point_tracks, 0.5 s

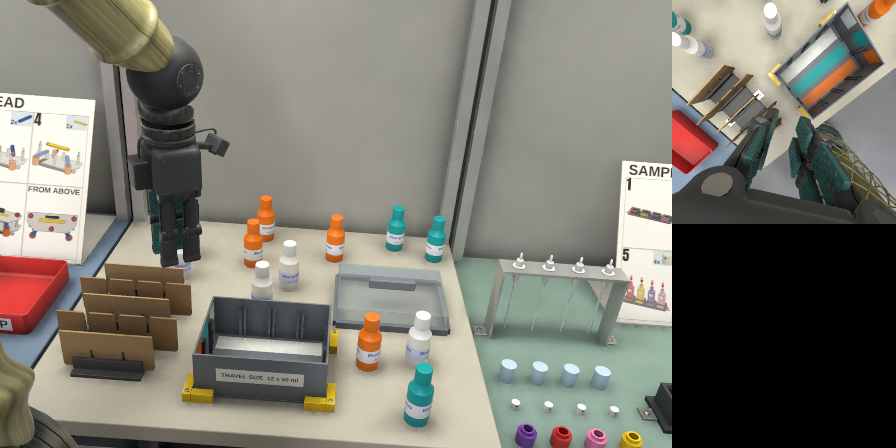R -214 27 840, -7 88 48, 50 44 -75, 26. Camera 639, 7 -88 -47
0: (169.6, 160.1, 0.782)
1: (169.5, 235.4, 0.857)
2: (180.2, 251.5, 0.822)

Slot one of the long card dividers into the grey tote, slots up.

0: (126.6, 187.5, 0.814)
1: (137.0, 256.9, 0.891)
2: (132.8, 274.9, 0.851)
